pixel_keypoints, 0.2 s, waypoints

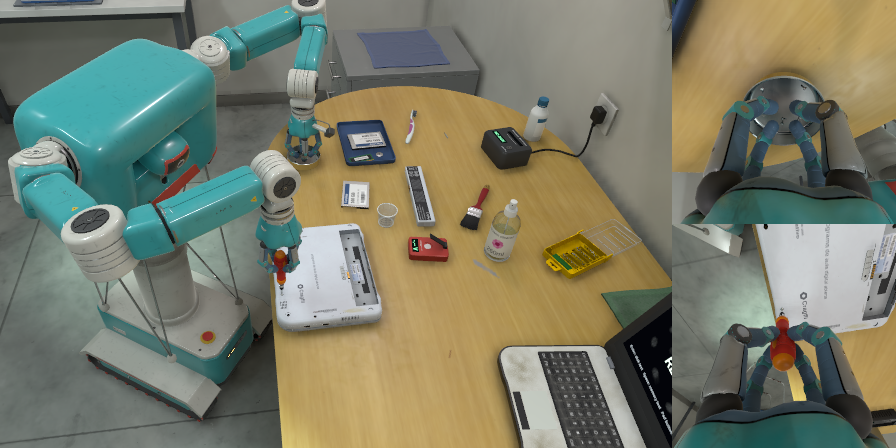R -106 76 1059, -2 73 68, 69 50 -52, 17, tips 0 -16 121, 14 0 122, 0 14 122, -16 0 122. L -89 -193 1492, -3 72 70, 16 69 -71, 22, tips 0 17 123, 18 0 123, 0 -18 123, -18 0 123. Base. Camera 1674, 3 -72 -69

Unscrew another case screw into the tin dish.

R441490500444551498446563501t500530476i461507464m505460463r539508465 L466338500468402498466385502t500500500i500500500m500500500r500500500 B500500500
